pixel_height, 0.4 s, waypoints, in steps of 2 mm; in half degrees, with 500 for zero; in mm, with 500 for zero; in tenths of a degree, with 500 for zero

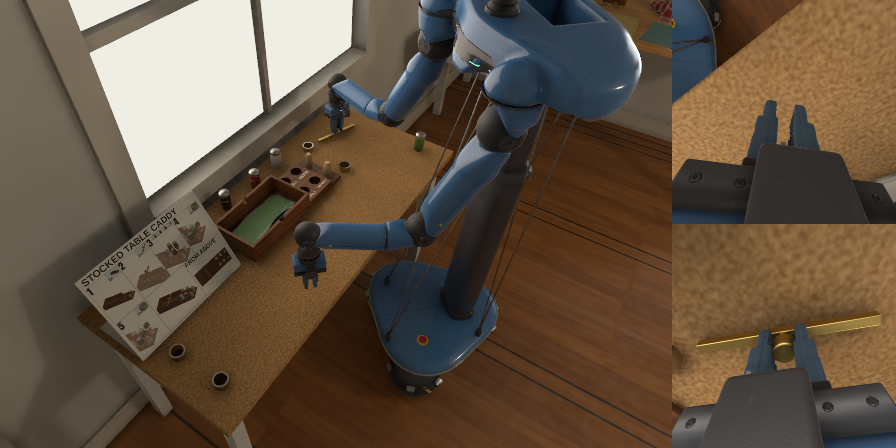R 15 1255 1704, 0 100 0, 80 0 60, 23. L -68 1216 867, 0 100 0, -98 0 -20, 17. Base. Camera 2050, 1 74 67, 100 -1 0

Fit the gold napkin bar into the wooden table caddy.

R335118428500491500477 L309282417 B500500500
